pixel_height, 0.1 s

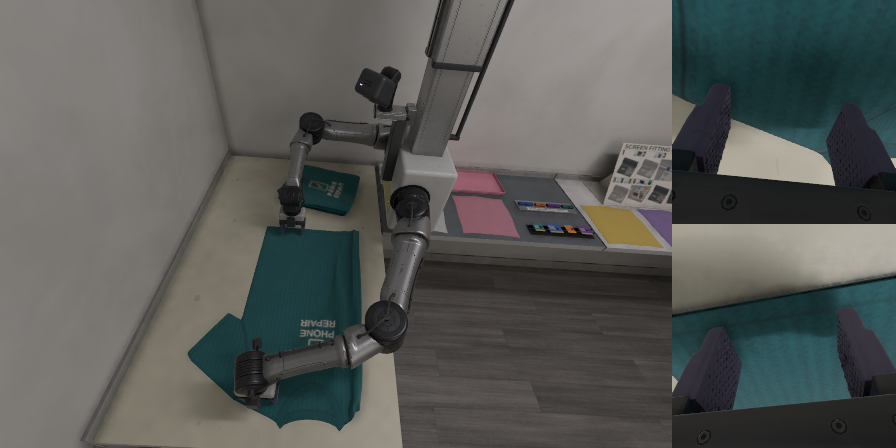R -116 906 830, 0 100 0, 100 0 -5, 70. L -144 905 225, 0 100 0, 100 0 -4, 70. Base. Camera 935, 5 72 69, 100 -7 0

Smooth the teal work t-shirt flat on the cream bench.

R292229021500500500500 L260394022500500500500 B500500500
